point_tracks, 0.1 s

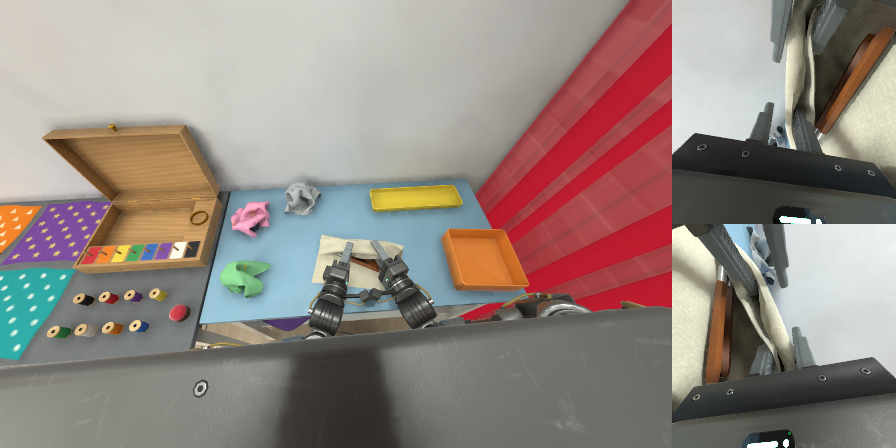R 117 70 687, -43 -72 54, 0 -60 -80, 24. L 40 78 688, 32 -76 57, 1 60 80, 29. Base. Head -5 57. Camera 688, 0 -54 -84
0: (395.8, 279.6, 0.621)
1: (372.3, 249.6, 0.704)
2: (374.2, 242.2, 0.669)
10: (335.9, 284.3, 0.620)
11: (347.9, 252.5, 0.708)
12: (348.5, 244.4, 0.669)
base: (0.000, 0.000, 0.000)
head: (-0.086, 0.995)

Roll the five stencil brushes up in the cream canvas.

10: (335.9, 284.9, 0.625)
11: (347.8, 252.8, 0.710)
12: (348.4, 245.9, 0.677)
head: (-0.083, 0.996)
